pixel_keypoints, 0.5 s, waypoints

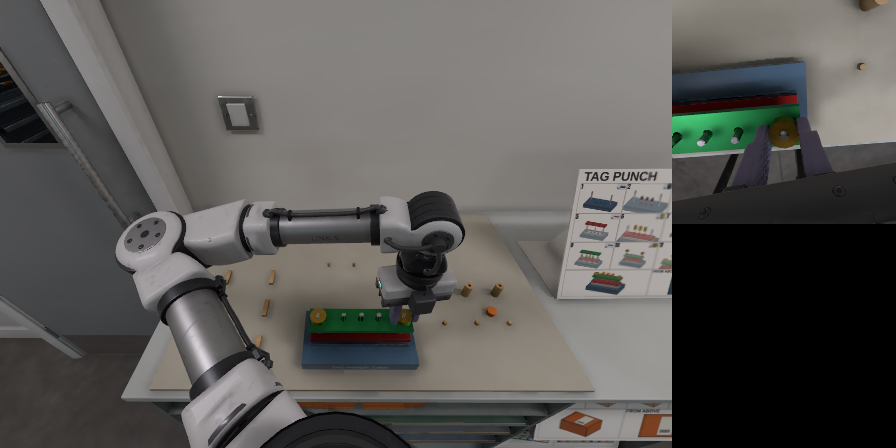R 124 166 504, 0 75 66, 99 -9 10, 27. Base. Head 0 42. Camera 1455, 0 -74 -67

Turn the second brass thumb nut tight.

R579573500561633508572636492 B500500500 E500500
